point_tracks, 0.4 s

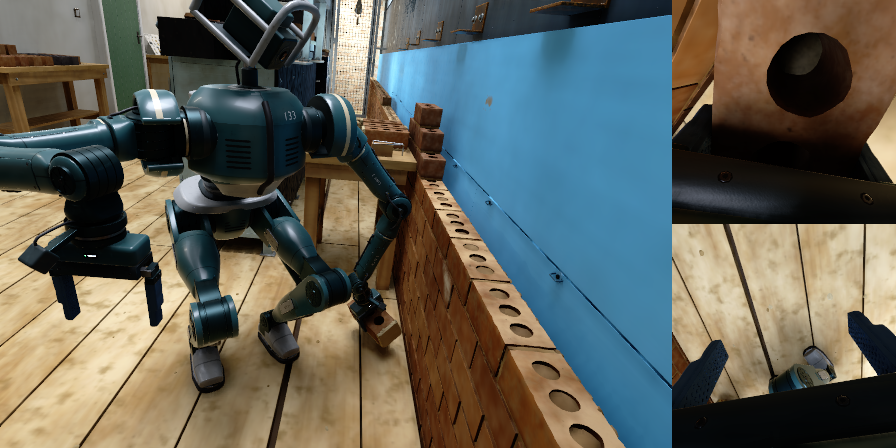R -321 128 556, -8 91 40, -100 -8 -1, 110. L 141 355 1416, 33 75 57, -80 55 -25, 85. Base. Camera 979, 7 -91 -40
0: (99.0, 237.0, 0.508)
1: (158.0, 315.1, 0.556)
2: (67.7, 308.1, 0.555)
10: (363.7, 298.8, 1.347)
11: (362.1, 328.3, 1.403)
12: (384.1, 310.8, 1.429)
base: (0.000, 0.000, 0.000)

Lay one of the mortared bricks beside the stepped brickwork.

0: (98.3, 237.5, 0.508)
1: (157.5, 315.4, 0.556)
2: (67.3, 308.5, 0.555)
10: (364.0, 296.0, 1.344)
11: (364.3, 324.3, 1.402)
12: (383.2, 309.1, 1.424)
